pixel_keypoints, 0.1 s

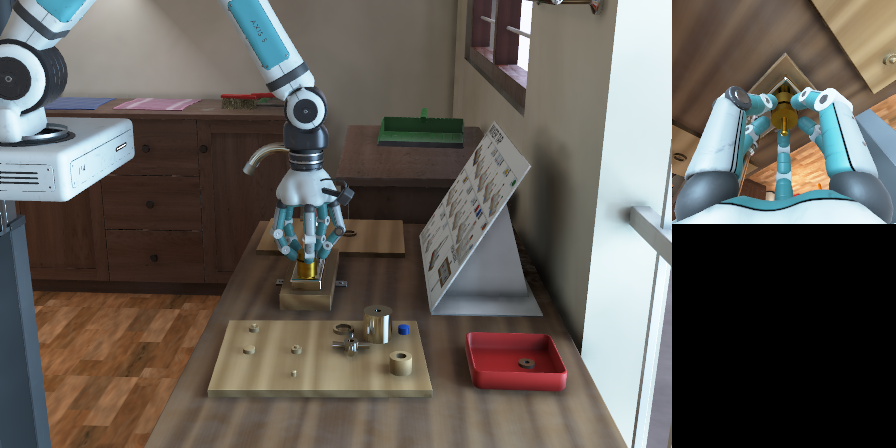R -51 46 1380, 0 95 30, -98 -6 18, 38, tips 0 -27 146, 26 -8 147, 16 21 146, -16 22 146, -25 -8 147. Base. Camera 1352, 0 -95 -30

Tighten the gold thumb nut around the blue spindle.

R470439500487539500453536500t500500500i500500500m500500500r500500500l500500500 B500500500
